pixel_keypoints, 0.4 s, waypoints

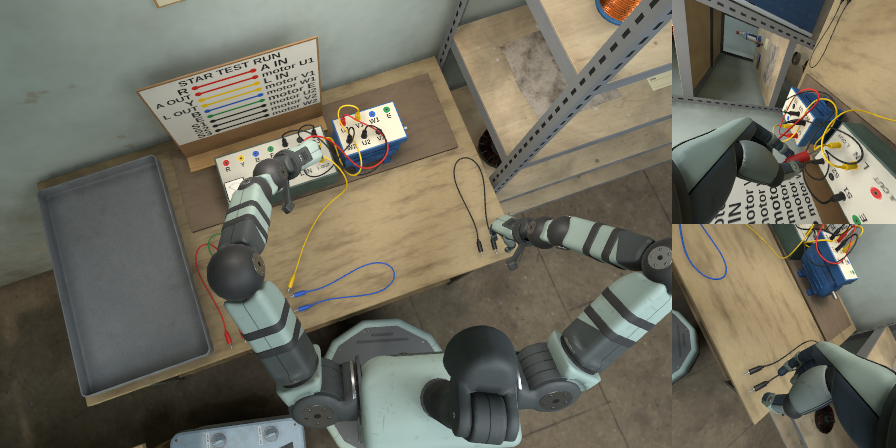R 414 48 1322, 19 50 85, -54 -67 51, 17, tips 12 19 104, 13 60 105, 6 36 62, -8 34 55. L -72 -160 1257, -16 -15 98, -88 47 -7, 2, tips 14 -28 104, 13 -48 106, 5 -38 52, -8 -36 47. Base. Camera 2268, 0 -24 -97

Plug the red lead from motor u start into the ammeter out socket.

R667492500667534502659522499t500500500i500500500m500500500r500500500 L455420564444403552449399552t501489497i502511496m500500500r500501500 B500500500
